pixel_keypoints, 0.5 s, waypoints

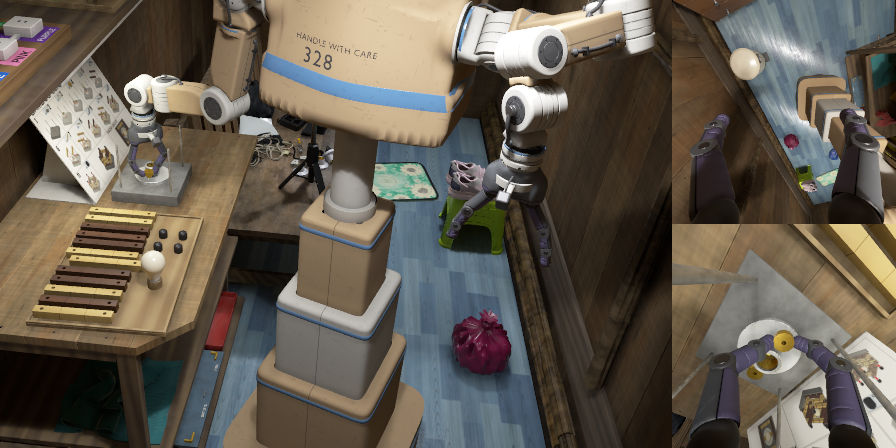R -510 -145 1947, -7 82 57, -85 25 -47, 18, tips 0 -18 145, 0 17 146. L 254 32 1114, -7 81 58, -91 -29 29, 126, tips 0 75 146, 0 -74 147. Base. Camera 1113, 7 -82 -57

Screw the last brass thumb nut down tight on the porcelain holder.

R310360500317418498309421502t500512496i500482493 L679432500 B500500500
